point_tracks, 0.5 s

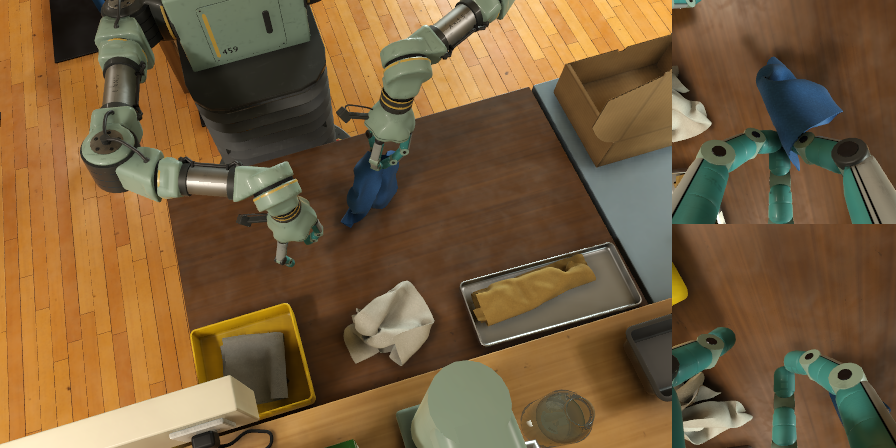R -68 32 1145, 15 40 90, 48 -83 29, 31, tips 0 -52 147, 8 4 147, -7 4 147. L 88 -127 1127, -13 60 79, -52 -72 46, 2, tips 0 8 146, 6 -7 146, -6 -8 146. Base. Camera 1953, -7 -41 -91
0: (288.5, 214.6, 1.036)
1: (295.8, 249.2, 1.137)
2: (308.1, 228.5, 1.152)
3: (0.000, -0.052, 0.147)
4: (0.008, 0.004, 0.147)
5: (-0.007, 0.004, 0.147)
10: (390.9, 115.1, 1.032)
11: (375.4, 156.2, 1.132)
12: (381.6, 163.5, 1.122)
13: (0.000, 0.008, 0.146)
14: (0.006, -0.007, 0.146)
15: (-0.006, -0.008, 0.146)
base: (0.000, 0.000, 0.000)

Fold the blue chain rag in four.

0: (305.4, 210.4, 1.044)
1: (306.9, 245.4, 1.145)
2: (318.8, 225.9, 1.161)
4: (0.007, 0.004, 0.147)
10: (397.0, 112.6, 1.058)
11: (381.7, 153.3, 1.157)
12: (387.2, 159.8, 1.148)
13: (0.000, -0.004, 0.139)
14: (0.003, -0.001, 0.143)
15: (-0.002, -0.002, 0.143)
